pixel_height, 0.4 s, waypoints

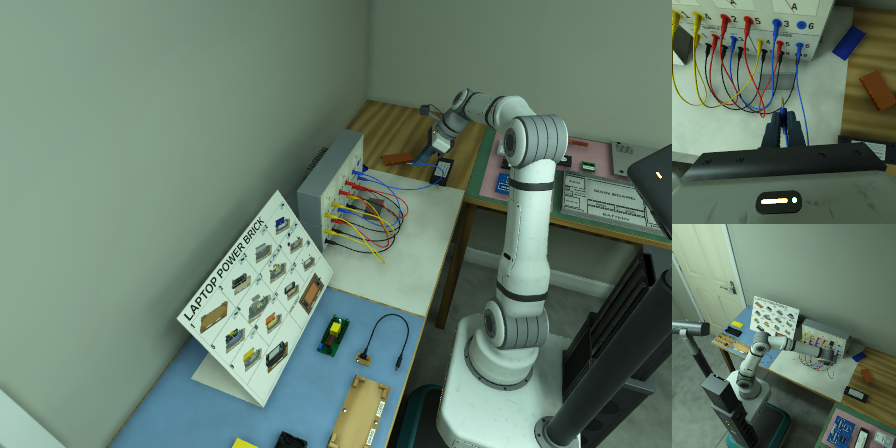R 242 774 1105, -49 87 8, 17 1 99, 10. Base. Camera 965, -1 68 73, 100 1 0

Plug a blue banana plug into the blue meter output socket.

R378159161501524501490 B500500500
